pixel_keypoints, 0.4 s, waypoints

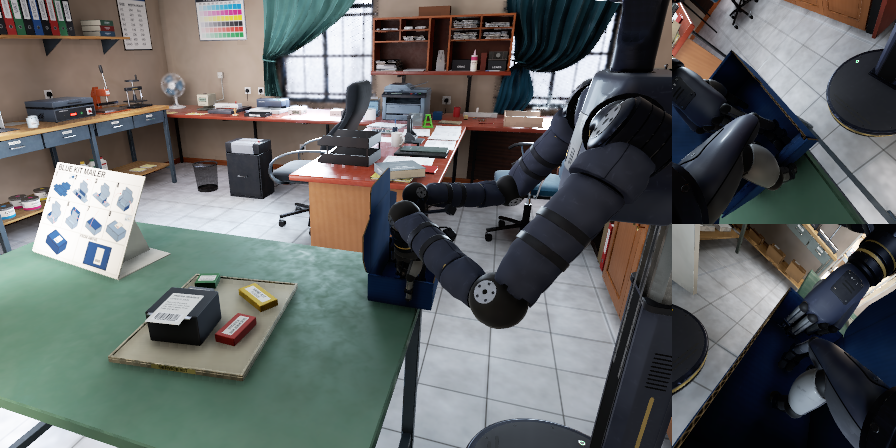R 206 138 1234, 0 93 37, -32 35 -88, 39, tips 15 21 124, 23 73 125, 6 77 125, -10 41 65, -21 39 59. L 187 174 1106, -14 99 10, -44 3 -90, 29, tips 16 -27 124, 24 -72 125, 6 -71 125, -10 -41 63, -22 -40 57. Base. Camera 1425, -1 -93 -37

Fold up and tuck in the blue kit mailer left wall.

R574519504574570508571587501t500494501i501505501m500502501r500500500l500500500 L579543499570615504573611492t500496499i500505499m500505499r500500500l501500499 B500500500
